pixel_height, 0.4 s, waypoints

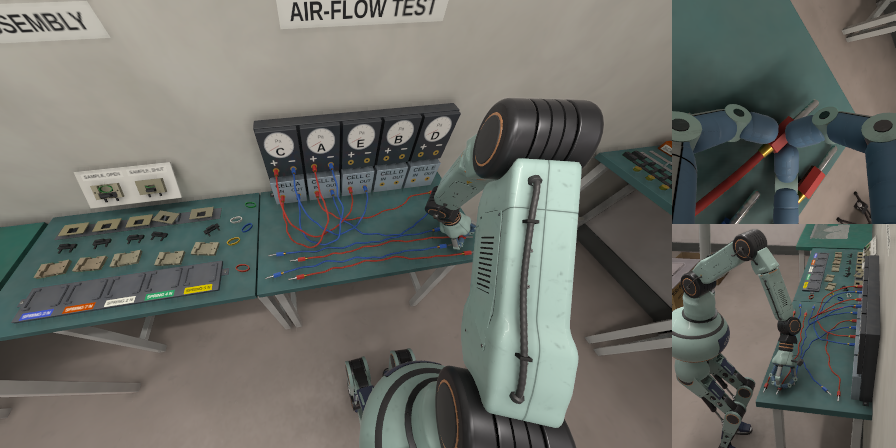R 454 678 437, 61 79 5, 45 -30 -84, 10, tips 0 -13 132, 9 5 131, -12 9 133. Base. Head -10 54. Camera 692, 0 81 59, 100 0 0

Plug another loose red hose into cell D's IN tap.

R462234022500500500490t500503498i501501501m503495497 B500500500 E499499
